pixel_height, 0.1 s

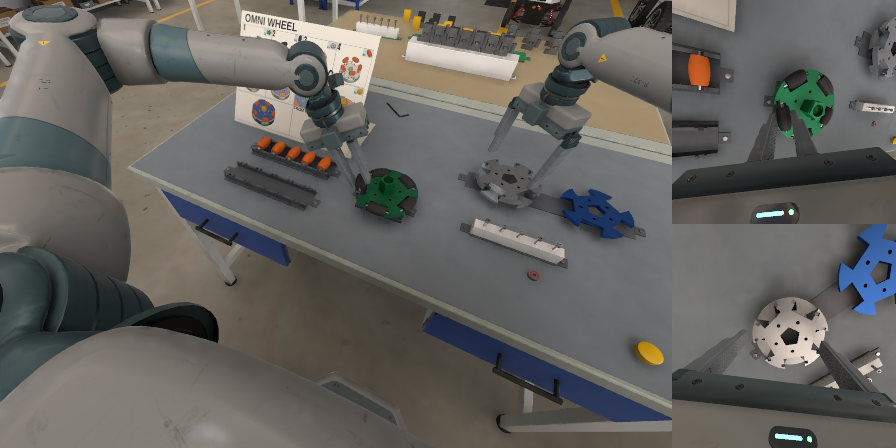R 428 447 518, 0 100 0, 33 0 -94, 128. L 54 452 474, 40 91 -7, 90 -41 -14, 25. Base. Camera 525, 0 80 60, 100 0 0

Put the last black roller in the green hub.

L358180065501500500475 B500500500
